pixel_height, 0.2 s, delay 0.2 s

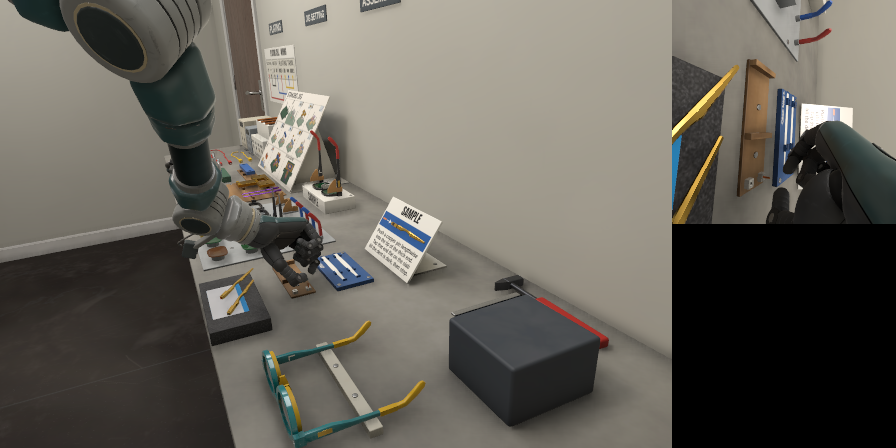R -66 354 695, 60 75 -27, 40 0 92, 7, tips 18 31 106, 18 63 108, 7 43 74, -10 40 66, -22 39 59. Base. Camera 382, -3 35 94, 100 7 0

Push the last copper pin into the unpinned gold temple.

R311283016497500493499t500500501i500500500m500500500r500501500l500500500 B500500500
